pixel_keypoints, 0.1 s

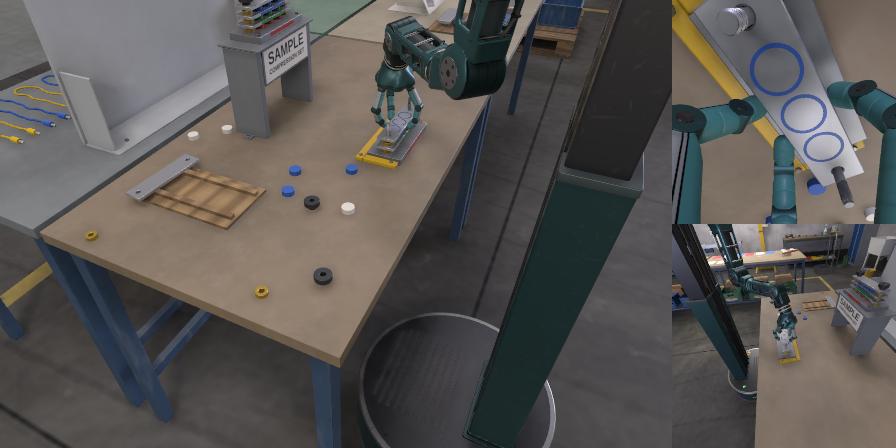R 145 -264 1200, 3 78 63, 7 63 -78, 47, tips 0 -24 151, 40 23 152, -21 12 151. Base. Camera 1442, -2 -76 -65

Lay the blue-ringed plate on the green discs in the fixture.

R558276501554335504558355499t500498500i500500500m499501500 B500500500
